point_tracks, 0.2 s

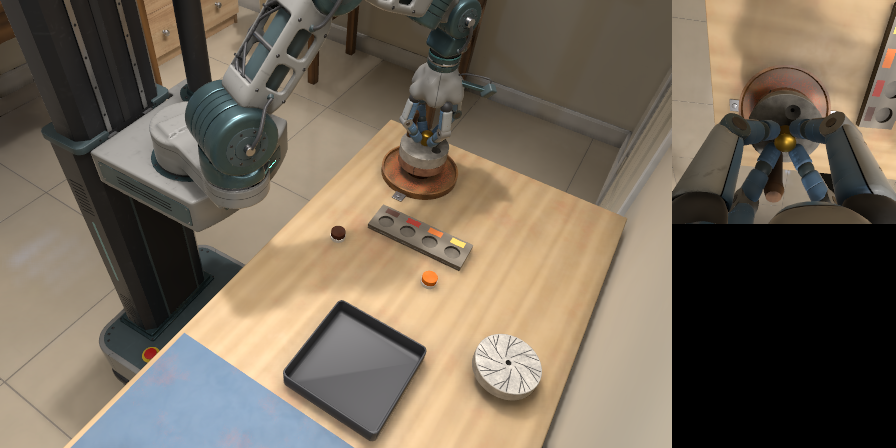R 192 -191 1107, -5 68 74, -95 21 -25, 22, tips 0 -20 157, 22 0 158, 0 22 158, -19 0 158. Base. Camera 791, 5 -67 -74
0: (437.5, 82.0, 1.019)
1: (435.7, 130.3, 1.112)
2: (417.5, 133.6, 1.102)
3: (0.000, -0.020, 0.157)
4: (0.022, 0.000, 0.158)
5: (0.000, 0.022, 0.158)
6: (-0.019, 0.000, 0.158)
base: (0.000, 0.000, 0.000)

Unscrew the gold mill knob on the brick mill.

0: (437.0, 82.5, 1.018)
1: (439.3, 132.1, 1.109)
2: (412.9, 132.7, 1.103)
3: (0.000, -0.029, 0.157)
4: (0.030, 0.000, 0.158)
5: (0.000, 0.031, 0.158)
6: (-0.029, 0.000, 0.157)
